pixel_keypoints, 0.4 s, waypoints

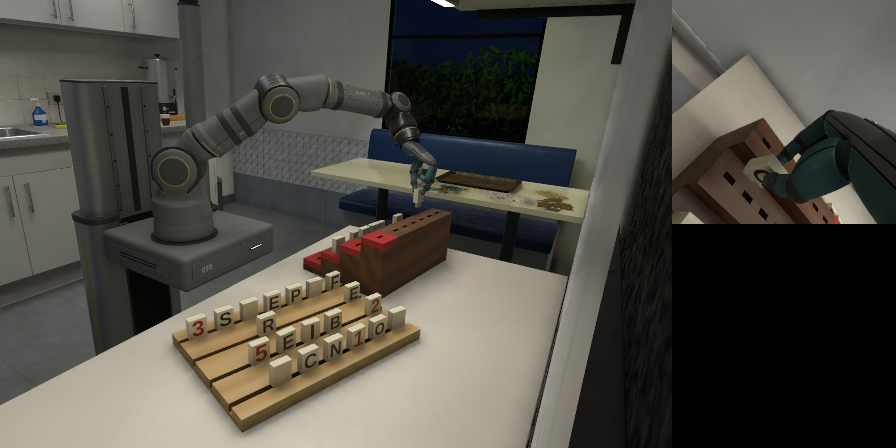R 205 -85 1056, -16 97 16, 75 23 -63, 3, tips 13 29 104, 13 50 105, 5 38 53. Base. Camera 1274, 4 -95 -32

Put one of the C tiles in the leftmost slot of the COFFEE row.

R591396507578467506583468511t501507498i501494498m500500500 B500500500
